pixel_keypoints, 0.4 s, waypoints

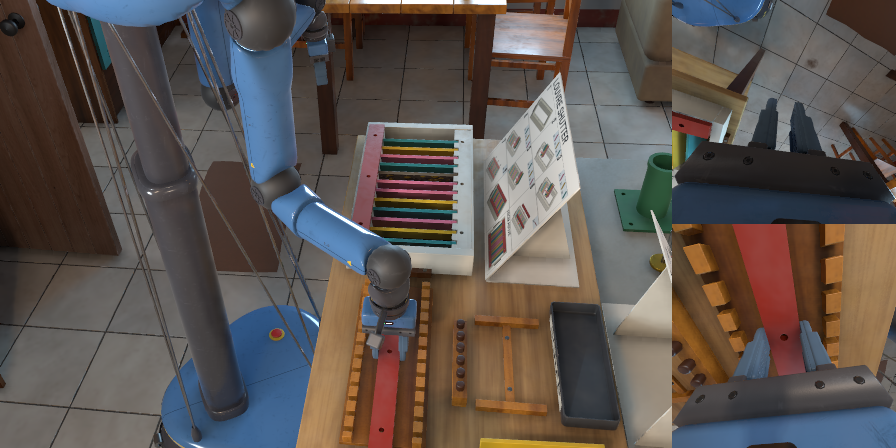R 101 238 1357, 5 74 67, -99 -5 14, 40. L -39 -391 1909, 11 71 69, -12 -68 72, 20. Base. Camera 1118, -6 -75 -66

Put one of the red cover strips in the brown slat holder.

R552625501558689503548687499 L479220500 B500500500
